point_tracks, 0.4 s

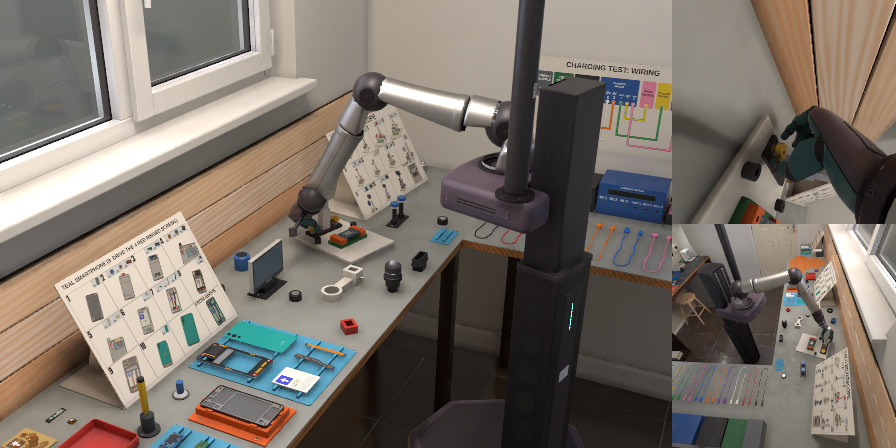R -75 11 2404, 41 49 77, -77 -26 58, 20, tips 15 22 124, 15 72 125, 6 43 74, -10 40 66, -21 39 60. Base. Camera 1053, -1 -91 -42
0: (292.3, 206.7, 2.312)
1: (315.2, 228.5, 2.393)
2: (305.1, 224.9, 2.416)
3: (0.015, 0.022, 0.124)
4: (0.015, 0.072, 0.125)
5: (0.006, 0.043, 0.074)
6: (-0.010, 0.040, 0.066)
7: (-0.021, 0.039, 0.060)
base: (0.000, 0.000, 0.000)

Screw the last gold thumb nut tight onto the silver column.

0: (297.7, 208.1, 2.303)
1: (316.6, 228.2, 2.396)
2: (304.9, 225.8, 2.412)
3: (0.016, 0.022, 0.124)
4: (0.015, 0.071, 0.125)
5: (0.006, 0.044, 0.074)
